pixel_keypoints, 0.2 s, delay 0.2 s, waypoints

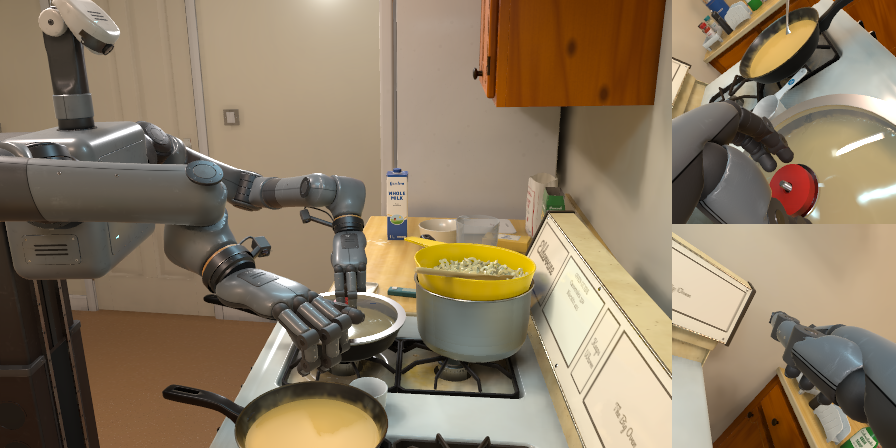R -29 165 671, 33 94 -1, 67 -25 -70, 0, tips 66 95 79, 27 81 104, 6 85 110, -16 79 105. L 18 153 1198, 4 96 27, -7 -27 96, 53, tips 16 -12 124, 27 -81 125, 6 -84 124, -13 -40 64. Base. Camera 1507, -3 -96 -28

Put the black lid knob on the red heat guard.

R438566500t500500500i500500500m500500500r500500500 L505519498505593500509615495t500500500i500500500m500502500r500500502 B499500500
